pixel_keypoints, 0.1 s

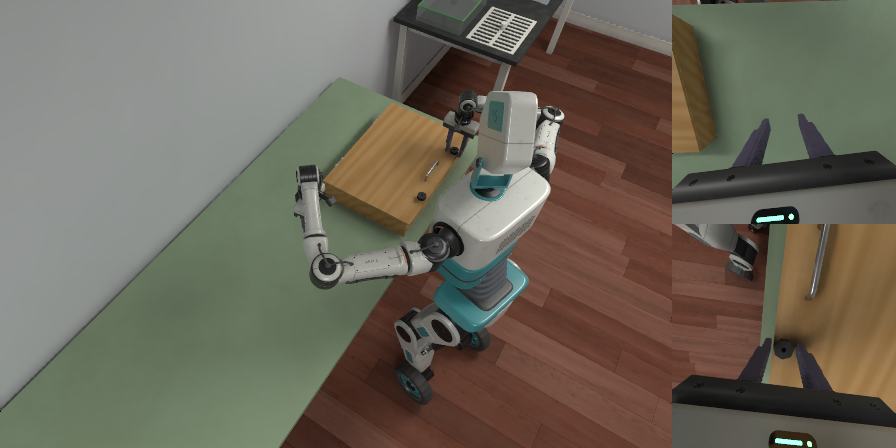R 478 -297 2063, 0 58 81, -83 -46 32, 46. L -83 5 1725, 0 58 82, -44 73 -52, 52. Base. Camera 1621, 0 -58 -81

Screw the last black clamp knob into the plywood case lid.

R622357500625390504608388496 L473469500 B500500500
